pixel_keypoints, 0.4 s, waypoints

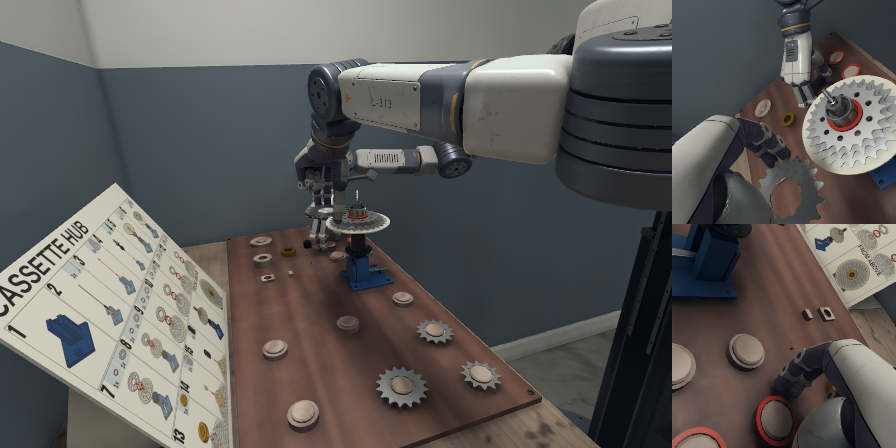R -18 48 927, 4 94 33, -53 30 -79, 54, tips 15 12 124, 24 81 126, 7 82 126, -10 40 66, -22 39 60. L -11 -29 619, 0 93 36, 32 34 -89, 70, tips 15 -5 125, 23 -88 126, 6 -90 125, -10 -42 56, -22 -42 51. Base. Camera 1210, -5 -94 -34

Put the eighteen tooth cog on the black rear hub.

R490460500501518503483534497t500500500m500501500r500500500l500500500 L522347608528448618509435581t501488500i500505500m500506499r500500500l501501501 B500500500
